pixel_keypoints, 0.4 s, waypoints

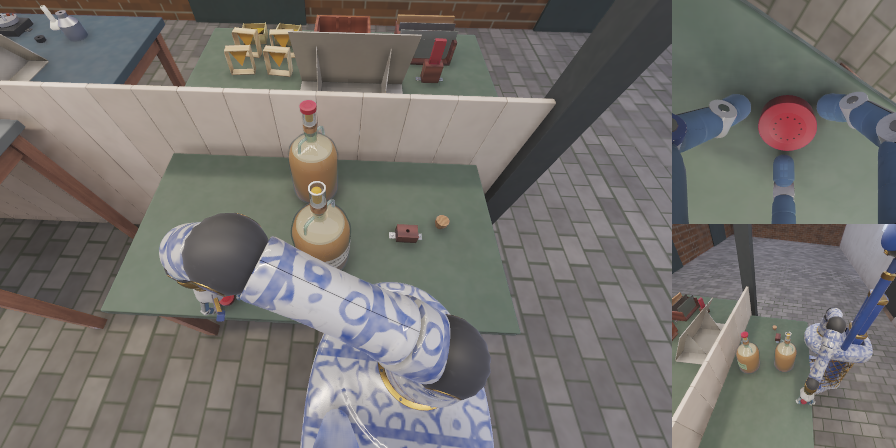R -317 210 802, 1 50 87, -100 -1 2, 56, tips 0 -36 147, 31 18 147, -32 18 147. Base. Camera 1519, 0 -50 -87

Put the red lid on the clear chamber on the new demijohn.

R375588506401608505380607505t500508500i493496500m507496500 B500500500
